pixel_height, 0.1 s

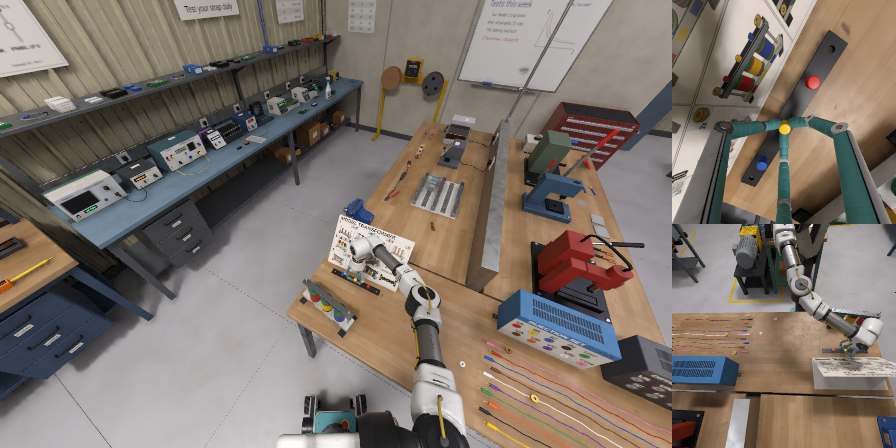R 104 1115 621, 0 100 0, -49 0 -87, 12, tips 0 -11 198, 11 6 199, -12 7 199. Base. Camera 1136, 0 73 68, 100 0 0

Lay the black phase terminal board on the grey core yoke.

R355278023500500500488t500512496i483491493m518490492 B500500500
